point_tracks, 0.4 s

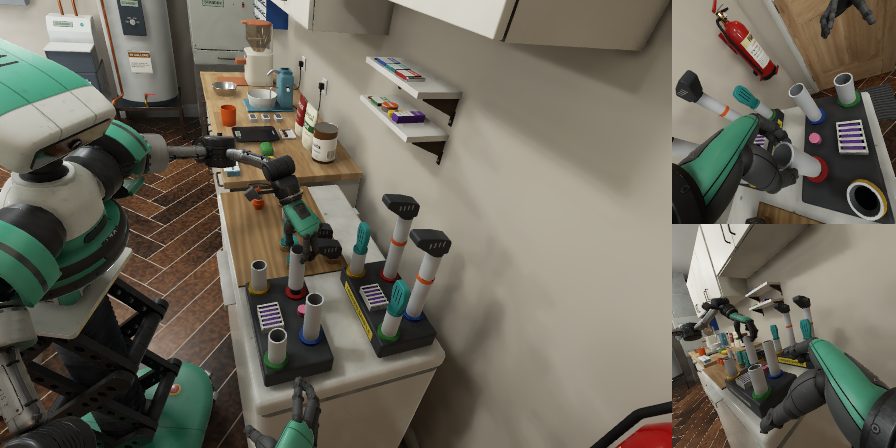R -109 331 676, -39 -18 90, 76 -61 21, 96, tips 15 -12 123, 21 106 124, 4 106 125, -13 107 122, -28 104 102. L -96 75 964, -14 80 58, -75 -47 47, 33, tips 15 -21 124, 24 -70 126, 6 -69 125, -10 -43 56, -22 -42 51. Base. Camera 857, 12 -79 -60
0: (293.9, 455.3, 0.568)
1: (248.6, 429.7, 0.664)
2: (299.9, 383.9, 0.689)
3: (0.015, -0.012, 0.123)
4: (0.021, 0.106, 0.124)
5: (0.004, 0.106, 0.125)
6: (-0.013, 0.107, 0.122)
7: (-0.028, 0.104, 0.102)
10: (301.5, 214.2, 0.894)
11: (290.3, 247.1, 0.976)
12: (305.0, 257.5, 0.952)
13: (0.015, -0.021, 0.124)
14: (0.024, -0.070, 0.126)
15: (0.006, -0.069, 0.125)
16: (-0.010, -0.043, 0.056)
17: (-0.022, -0.042, 0.051)
base: (0.000, 0.000, 0.000)

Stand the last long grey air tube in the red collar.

0: (294.0, 455.2, 0.568)
1: (248.6, 429.6, 0.664)
2: (299.9, 383.8, 0.689)
10: (301.9, 217.2, 0.900)
11: (292.5, 251.0, 0.979)
12: (303.1, 258.6, 0.961)
13: (0.016, -0.036, 0.122)
14: (0.023, -0.061, 0.124)
15: (0.006, -0.063, 0.123)
17: (-0.022, -0.041, 0.052)
